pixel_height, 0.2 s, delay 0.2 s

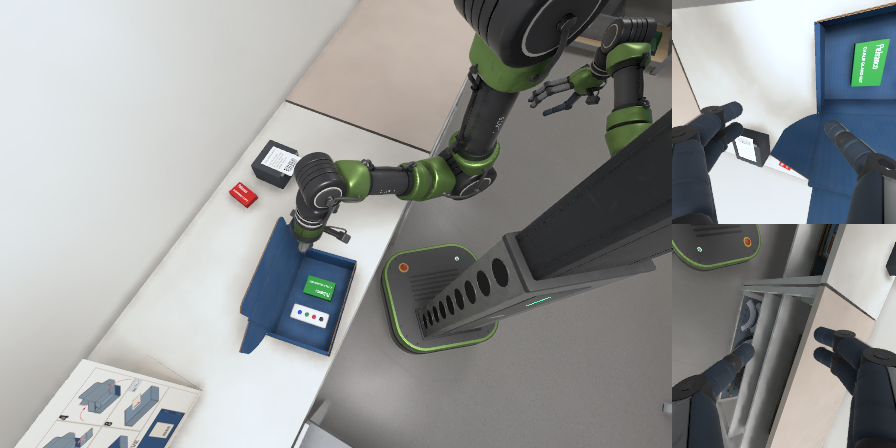R 591 730 720, -59 81 3, -81 -59 0, 60, tips 0 -39 145, 12 38 147, -12 38 147. L -66 676 311, 6 93 37, -50 35 -79, 84, tips 0 51 146, 12 -50 147, -12 -50 147. Base. Camera 903, -4 91 42, 100 4 0

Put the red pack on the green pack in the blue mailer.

R541105173500500500501t500500500i500500500m500500500 L313182270524519504501t500499500i500500500m500500500
